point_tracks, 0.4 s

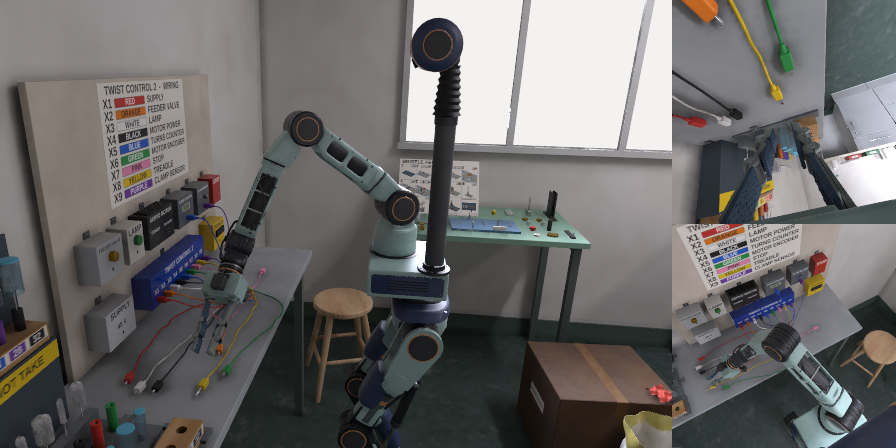R -312 288 1190, -20 83 -52, 97 9 -22, 27. Base. Camera 744, 2 -95 -30
0: (220.0, 297.9, 1.252)
1: (195.2, 342.3, 1.195)
2: (213.1, 345.2, 1.185)
base: (0.000, 0.000, 0.000)

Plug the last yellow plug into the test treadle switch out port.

0: (218.1, 310.1, 1.265)
1: (196.0, 355.5, 1.206)
2: (214.4, 357.5, 1.199)
